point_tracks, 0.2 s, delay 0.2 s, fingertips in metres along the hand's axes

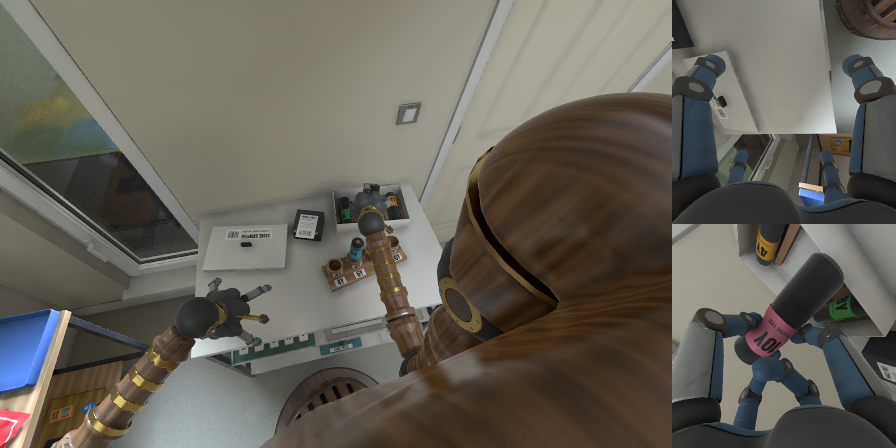R 119 -101 1108, 4 -37 93, -100 2 5, 9, tips 0 -54 180, 23 2 179, 0 -26 114, -23 2 179. L -299 263 846, -6 25 97, 61 77 -17, 195, tips 0 110 179, 110 0 179, 0 -110 179, -110 0 179. Base. Camera 1050, 0 -56 -83
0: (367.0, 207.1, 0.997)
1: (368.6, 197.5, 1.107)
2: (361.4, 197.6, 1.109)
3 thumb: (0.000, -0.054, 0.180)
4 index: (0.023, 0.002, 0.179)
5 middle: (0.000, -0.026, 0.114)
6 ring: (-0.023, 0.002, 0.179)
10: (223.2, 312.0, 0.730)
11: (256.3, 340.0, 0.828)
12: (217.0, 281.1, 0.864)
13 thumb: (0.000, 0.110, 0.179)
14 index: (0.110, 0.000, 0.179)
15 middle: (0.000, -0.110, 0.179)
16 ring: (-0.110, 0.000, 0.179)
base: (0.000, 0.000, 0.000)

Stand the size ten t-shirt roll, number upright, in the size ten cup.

0: (385.1, 229.6, 0.968)
1: (378.9, 210.3, 1.065)
2: (373.8, 210.6, 1.063)
3 thumb: (0.000, -0.049, 0.179)
4 index: (0.023, 0.000, 0.178)
6 ring: (-0.023, 0.000, 0.179)
